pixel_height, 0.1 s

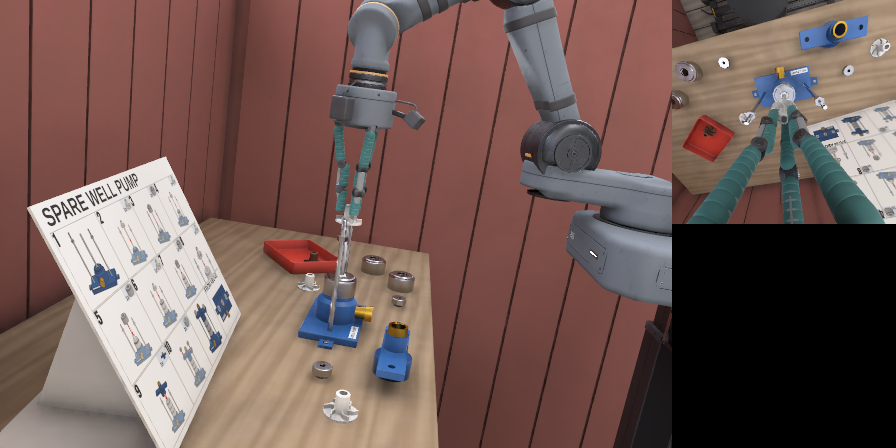R 51 190 967, 0 100 0, 37 0 -93, 17. Base. Camera 410, 3 23 97, 99 -13 0

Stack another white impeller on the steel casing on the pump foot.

R349206217500500500496
